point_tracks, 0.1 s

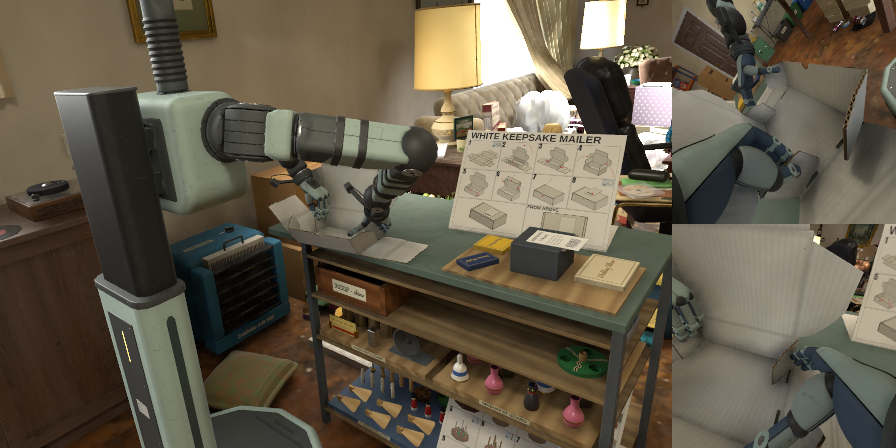R 80 19 1403, -46 63 63, 69 -19 70, 81, tips 13 -24 96, 17 102 96, 3 103 97, -10 103 94. L -53 -23 1547, 12 91 40, -79 -16 59, 0, tips 14 -32 104, 18 -43 105, 5 -41 105, -10 -39 101. Base. Camera 1283, -9 -93 -35
0: (386.2, 201.6, 1.327)
1: (351.5, 233.4, 1.368)
2: (375.1, 226.2, 1.438)
3: (0.013, -0.024, 0.096)
4: (0.017, 0.102, 0.096)
5: (0.003, 0.103, 0.097)
6: (-0.010, 0.103, 0.094)
10: (312.5, 178.6, 1.499)
11: (315.3, 214.9, 1.553)
12: (320.3, 215.9, 1.541)
13: (0.014, -0.032, 0.104)
14: (0.018, -0.043, 0.105)
15: (0.005, -0.041, 0.105)
16: (-0.010, -0.039, 0.101)
base: (0.000, 0.000, 0.000)

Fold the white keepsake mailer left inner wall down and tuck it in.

0: (385.9, 202.3, 1.328)
1: (351.1, 234.0, 1.368)
2: (374.6, 226.9, 1.438)
3: (0.013, -0.023, 0.096)
4: (0.018, 0.102, 0.097)
5: (0.003, 0.103, 0.098)
6: (-0.010, 0.103, 0.095)
10: (312.6, 178.8, 1.499)
11: (315.5, 215.1, 1.553)
12: (320.5, 216.1, 1.542)
13: (0.014, -0.057, 0.093)
14: (0.017, -0.028, 0.096)
15: (0.004, -0.036, 0.102)
16: (-0.009, -0.037, 0.101)
